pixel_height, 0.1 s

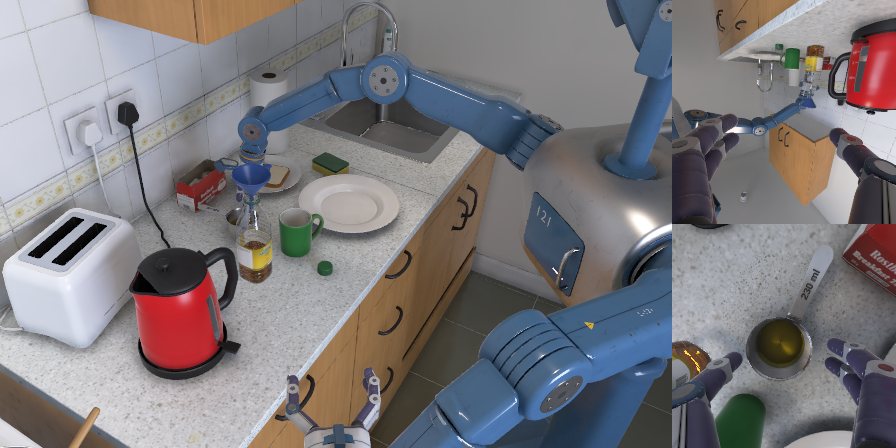R -191 873 1190, -17 99 -2, -13 0 99, 92, tips 0 -55 145, 12 55 147, -12 54 146. L 24 759 587, -9 0 100, -100 -1 -9, 100, tips 0 60 145, 12 -58 146, -12 -58 146. Camera 942, 2 61 79, 100 -4 0

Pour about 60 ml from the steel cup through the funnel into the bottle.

R243218043500500500494t500501500i500495500m500494500 L330382183500500500501i500500500m500500500
